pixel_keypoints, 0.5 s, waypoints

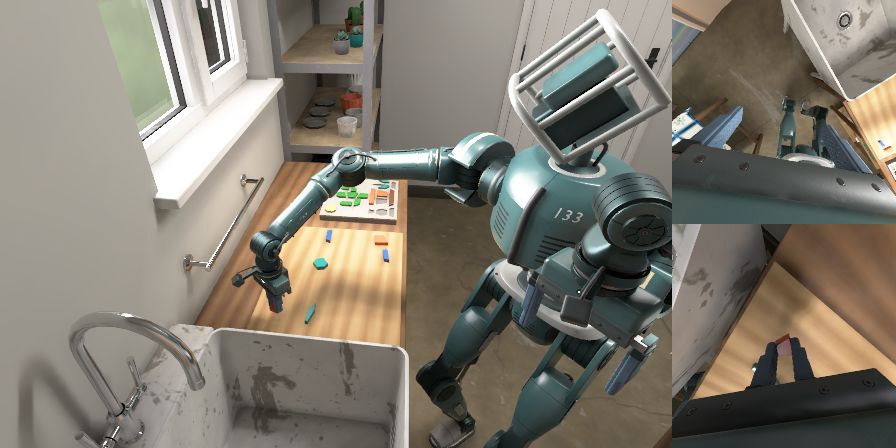R -166 222 1111, 3 81 59, -66 -43 62, 20. L 297 157 517, 3 81 58, -51 -49 71, 110. Base. Camera 887, -3 -81 -58

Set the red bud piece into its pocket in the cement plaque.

R473509613478558613473554599 L763578500 B500500500
